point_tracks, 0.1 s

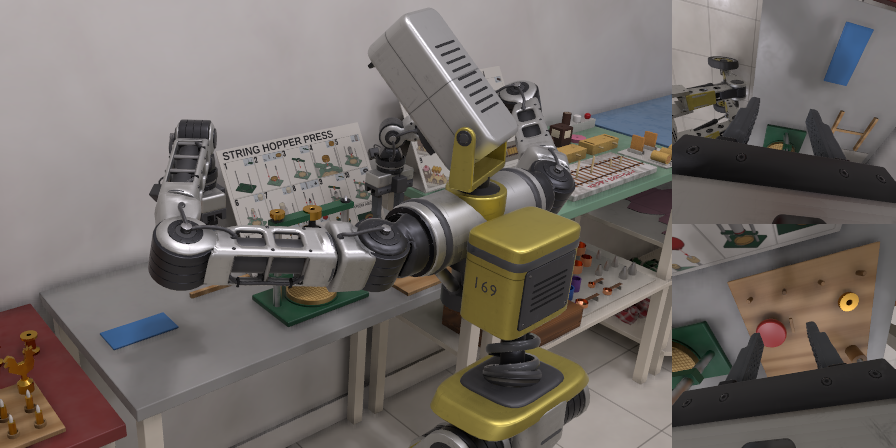R 122 -17 1823, -3 91 42, 78 -24 57, 54. L -244 43 1382, -3 91 42, -61 -35 71, 59. Base. Camera 854, 3 -91 -42
0: (389.0, 168.6, 1.773)
1: (374.2, 219.4, 1.802)
2: (397.4, 212.1, 1.844)
10: (197.3, 185.3, 1.332)
11: (190.0, 238.9, 1.410)
12: (211.0, 255.0, 1.354)
base: (0.000, 0.000, 0.000)

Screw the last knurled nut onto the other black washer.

0: (404.2, 174.8, 1.809)
1: (390.7, 225.0, 1.835)
2: (410.7, 216.7, 1.884)
10: (197.3, 185.0, 1.332)
11: (190.0, 238.7, 1.410)
12: (211.1, 254.8, 1.354)
